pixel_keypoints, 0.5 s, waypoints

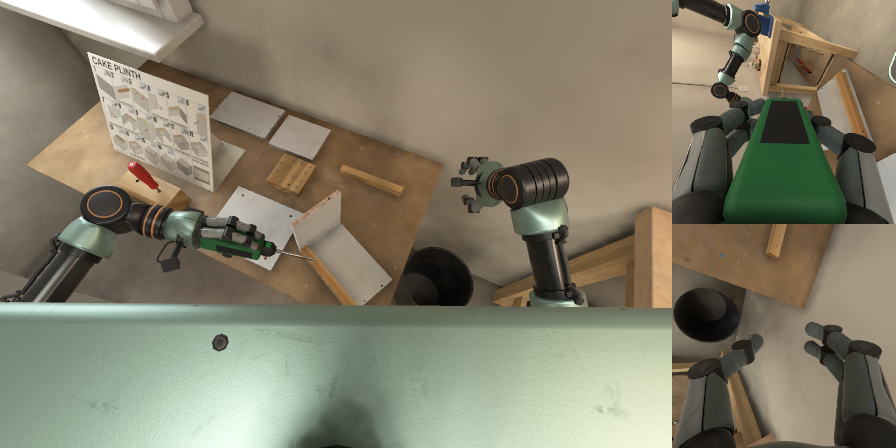R 316 -94 671, 4 -13 99, 1 -99 -13, 46, tips 0 -32 145, 12 31 147, -12 31 147. L -159 43 529, 93 28 23, -34 47 82, 35, tips 0 26 145, 12 -27 146, -12 -26 146. Base. Camera 786, 0 -42 -91

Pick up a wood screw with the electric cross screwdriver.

R655440499628464500630417499t500500500i500500500m500500500 L340474499404513511408500537t500457475i500533486m500534485
